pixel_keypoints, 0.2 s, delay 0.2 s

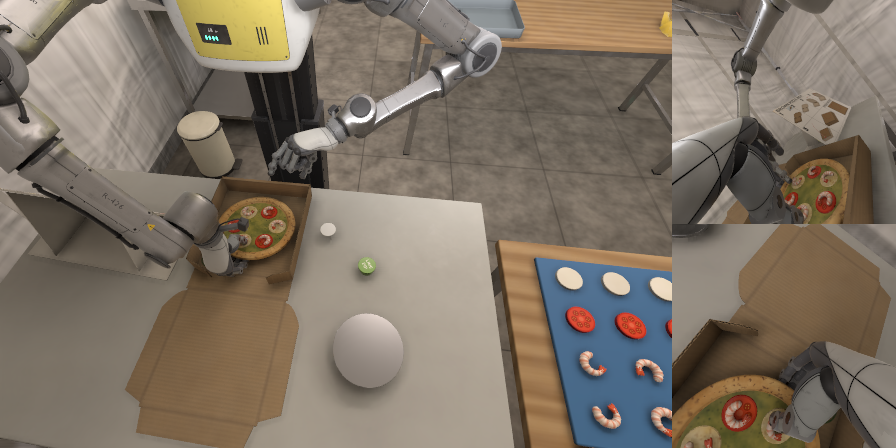R -242 72 821, 18 -10 98, -17 98 13, 30, tips 15 26 134, 25 73 135, 7 72 135, -11 74 131. L -124 -134 820, -47 69 55, 73 -4 69, 53, tips 11 -4 134, 17 -98 136, 6 -47 80, -11 -44 71. Base. Camera 1603, -3 -55 -84

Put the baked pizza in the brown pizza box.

R375559467404535477399569469t500499501i499505500m500506500r500505500 L472362499465422502439420496t500500500i500500500m500500499r500500499 B500500500
